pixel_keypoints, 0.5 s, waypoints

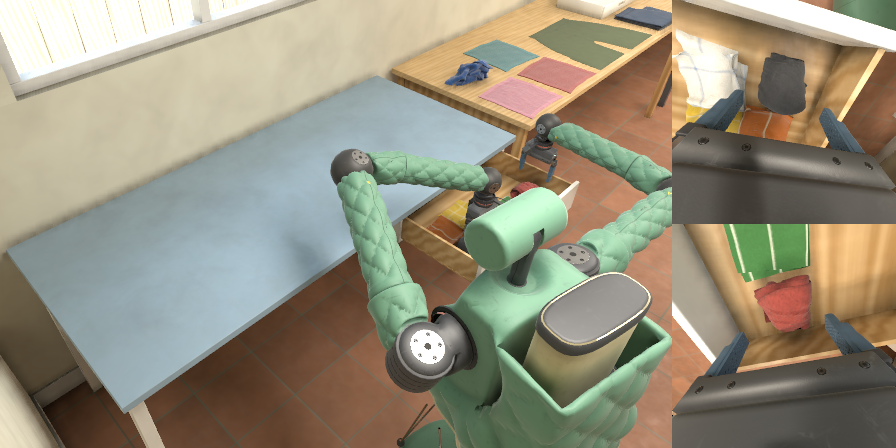R 774 -201 2108, 1 75 66, -69 -47 55, 107. L 485 19 1862, 1 75 66, -72 46 -51, 107. Base. Camera 2031, -1 -75 -66

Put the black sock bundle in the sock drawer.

R703369481710419481681398482 L645446485627503484651475487 B500500500
